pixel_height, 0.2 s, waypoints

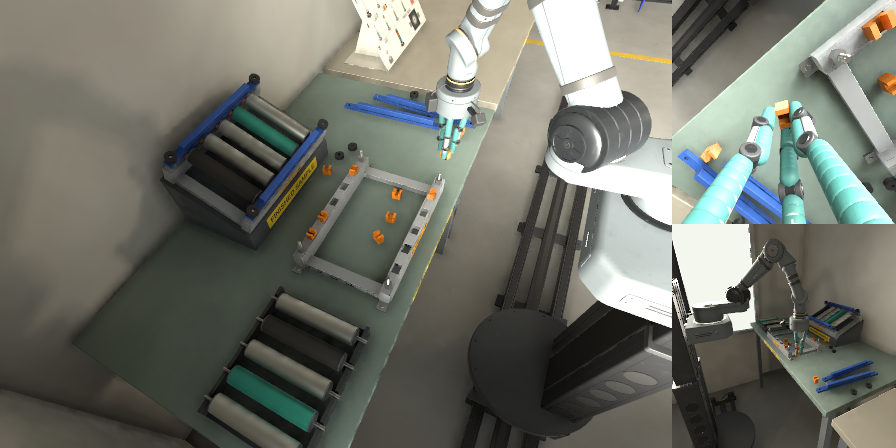R 235 711 763, -1 100 0, -40 0 -92, 20. Base. Camera 799, -8 80 60, 100 10 0

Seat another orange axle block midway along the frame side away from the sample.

R433170129500564499491 B500501500
